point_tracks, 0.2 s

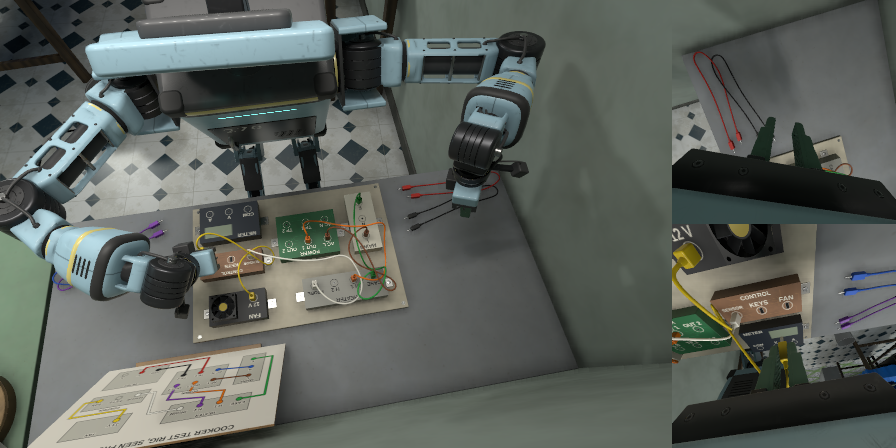R -308 69 819, -8 -15 99, -98 18 -5, 11. L 294 -40 801, 25 47 85, -35 86 -37, 25. Base. Camera 932, 0 -40 -91
0: (182.9, 267.5, 0.701)
1: (207.7, 251.9, 0.820)
2: (194.2, 254.4, 0.818)
10: (470.0, 173.8, 0.699)
11: (463.9, 213.7, 0.793)
12: (468.2, 196.8, 0.809)
base: (0.000, 0.000, 0.000)

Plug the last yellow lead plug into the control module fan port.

0: (183.9, 272.0, 0.741)
1: (203.9, 252.9, 0.858)
2: (195.3, 254.2, 0.856)
10: (470.0, 174.0, 0.699)
11: (464.0, 213.8, 0.793)
12: (468.2, 197.0, 0.809)
